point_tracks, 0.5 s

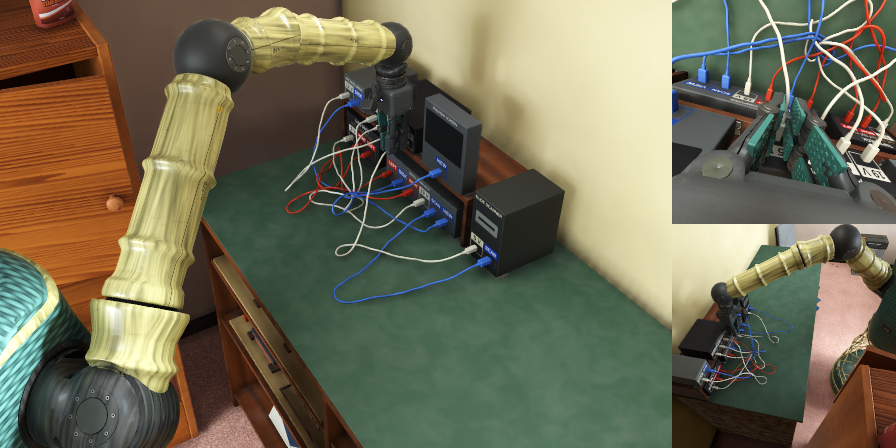R 126 -178 1638, 8 76 64, -49 -53 69, 10. Base. Camera 1862, -3 -78 -62
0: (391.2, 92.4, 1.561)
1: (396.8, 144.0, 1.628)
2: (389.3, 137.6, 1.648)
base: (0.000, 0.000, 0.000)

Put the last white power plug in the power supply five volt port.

0: (391.3, 92.5, 1.561)
1: (398.3, 145.3, 1.624)
2: (388.1, 136.6, 1.653)
